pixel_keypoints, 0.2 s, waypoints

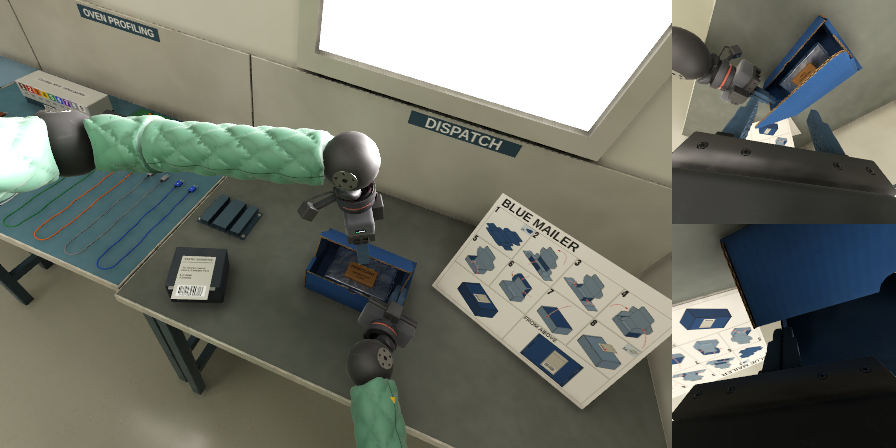R 146 158 833, 40 -49 78, -87 -47 15, 2. L 49 34 706, 13 62 78, -8 -78 63, 69. Base. Camera 808, 13 -66 -74

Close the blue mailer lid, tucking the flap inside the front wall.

R547656501565603501559598500 L538446576534490560529540544 B500500500
